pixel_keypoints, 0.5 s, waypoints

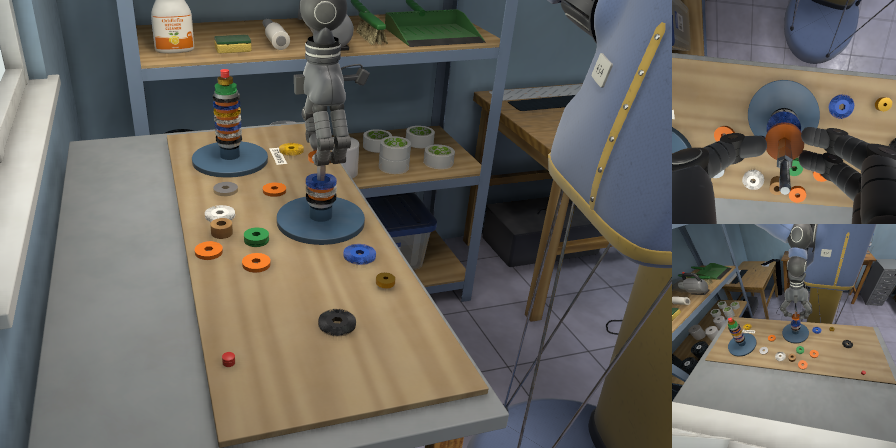R -26 -125 1222, -2 86 51, 30 49 -82, 38, tips 0 -31 159, 15 29 160, -15 29 160. Base. Camera 668, 2 -86 -51

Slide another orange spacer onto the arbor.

R486331516481416510488430520t500511495i500492497m500491496 B500500500
